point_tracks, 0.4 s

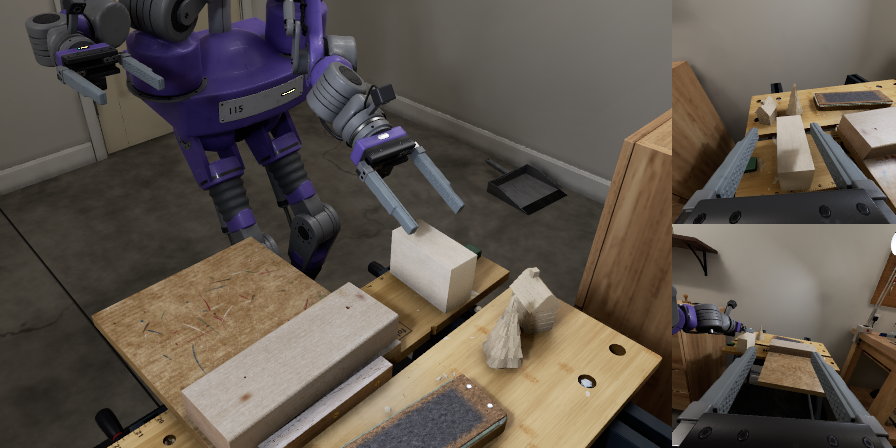R -297 -194 863, 71 46 -53, -70 36 -62, 80. L 130 -14 808, 54 76 -37, -80 33 -50, 76. Camera 567, -1 -81 -58
0: (86.8, 61.3, 0.927)
1: (158.6, 80.1, 0.894)
2: (95.2, 95.9, 0.832)
10: (380.8, 148.8, 0.852)
11: (405.2, 224.1, 0.784)
12: (456.6, 201.2, 0.832)

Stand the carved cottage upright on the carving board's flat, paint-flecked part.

0: (86.9, 61.4, 0.927)
1: (158.7, 80.3, 0.894)
2: (95.3, 96.1, 0.832)
10: (411.9, 153.0, 0.864)
11: (433.4, 213.7, 0.771)
12: (489.9, 197.0, 0.813)
